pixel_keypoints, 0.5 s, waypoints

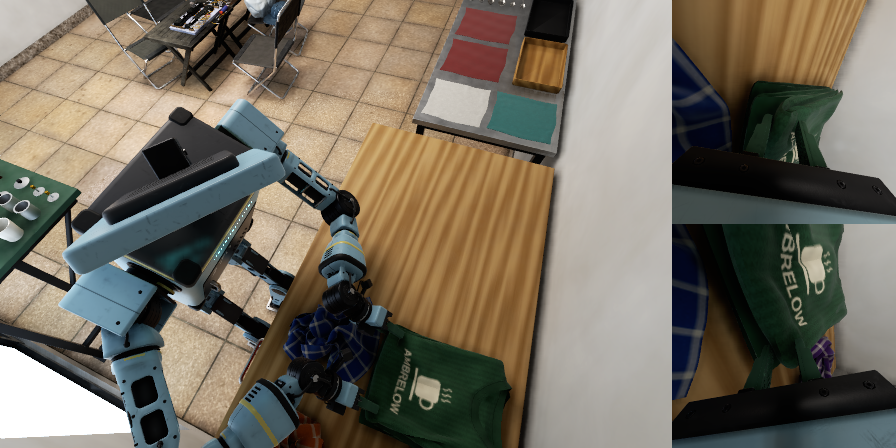R 83 464 860, 73 56 38, 57 -19 -80, 30. L 163 305 947, 73 56 39, 57 -18 -80, 33. Base. Camera 1852, -5 -51 -86

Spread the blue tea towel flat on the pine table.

R487733474510754493528766480 L518617479553651486536645495 B500500500
